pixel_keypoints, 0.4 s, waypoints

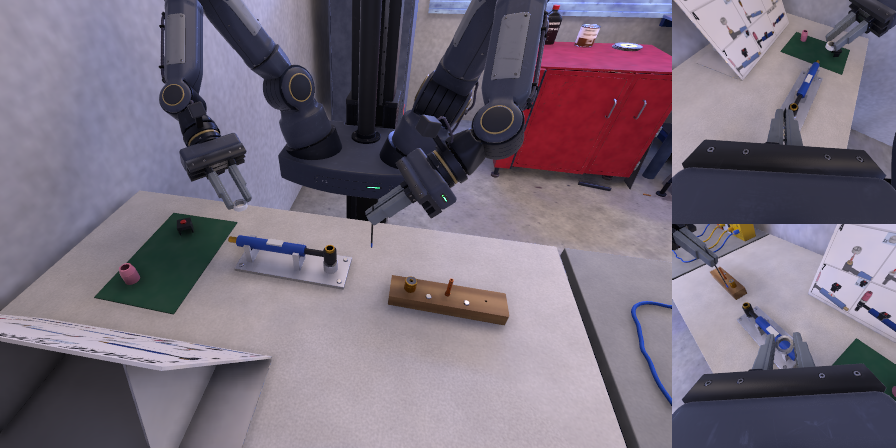R -186 -48 647, 51 85 -14, -80 41 -45, 25. L 65 -15 573, -78 55 29, -16 -64 75, 2. Base. Camera 519, -2 -76 -65

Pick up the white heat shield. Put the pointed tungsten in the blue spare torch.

R372383500406458491396463509 L556422527497479522498488529 B500500500
